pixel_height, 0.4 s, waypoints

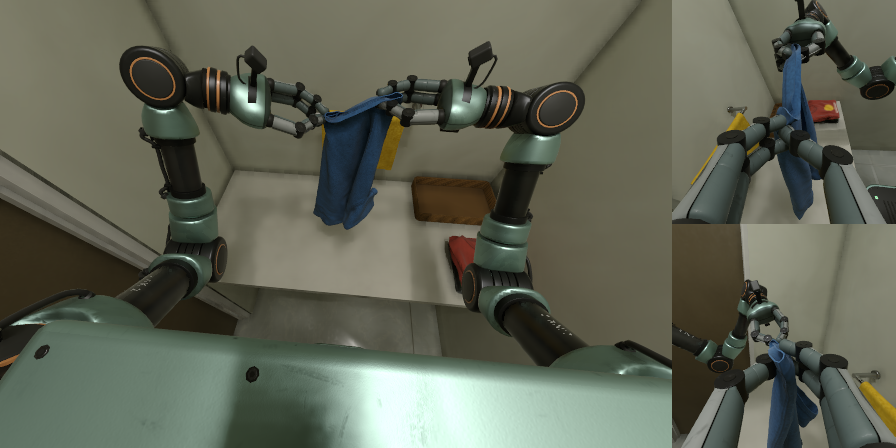R 84 205 379, -98 5 21, 20 -10 97, 0, tips 0 -6 146, 12 3 147, -12 6 148. L -34 239 390, 90 38 21, 8 33 -94, 0, tips 0 3 144, 12 -6 147, -12 2 142. Base. Head 5 57. Camera 790, 0 84 54, 100 0 0

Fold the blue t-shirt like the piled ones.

R384100585500500500500t500532480i500476486m500473485 L316116550500500500500t500473482i500525486m500512492
